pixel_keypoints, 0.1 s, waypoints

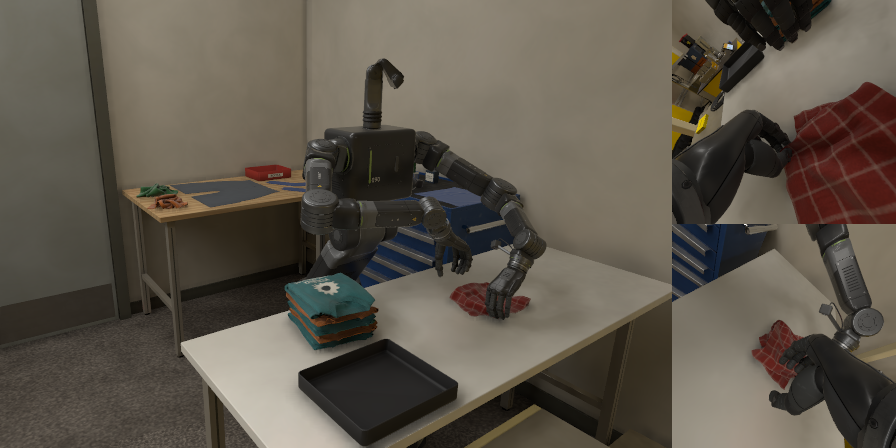R 331 137 1484, -2 96 29, 83 -15 54, 44, tips 15 17 124, 21 76 125, 4 77 125, -13 77 122, -28 78 110. L 470 259 1477, -2 96 29, 80 -16 58, 0, tips 17 -46 121, 21 -59 126, 4 -57 124, -13 -53 122, -28 -55 109. Base. Camera 1482, 2 -96 -29

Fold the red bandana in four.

R613510500601571498619563502t500500500i500500500m500500500r500500500l500500500 L662574502660629501656632501t501485493i499515495m501505497r500500500l500501500 B500499500
